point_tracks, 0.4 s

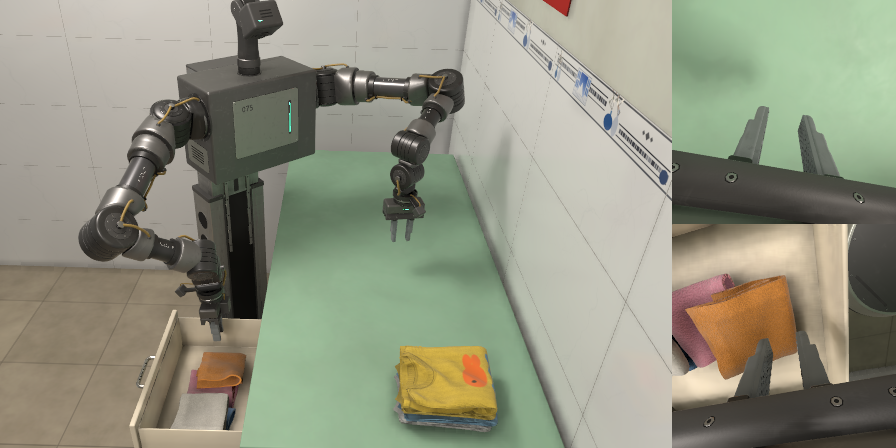R -324 298 1599, 5 86 51, 0 -51 86, 26. L 190 37 1713, -3 85 53, -99 6 -16, 32. Base. Camera 1838, 3 -85 -53
0: (210.3, 296.6, 1.539)
1: (215.5, 337.1, 1.580)
2: (218.5, 326.0, 1.619)
10: (403.4, 200.1, 1.650)
11: (390.9, 236.1, 1.709)
12: (408.1, 235.0, 1.717)
base: (0.000, 0.000, 0.000)

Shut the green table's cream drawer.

0: (201.9, 287.0, 1.487)
1: (208.4, 328.6, 1.530)
2: (211.6, 317.1, 1.569)
10: (403.4, 200.1, 1.650)
11: (391.0, 236.1, 1.709)
12: (408.2, 235.0, 1.717)
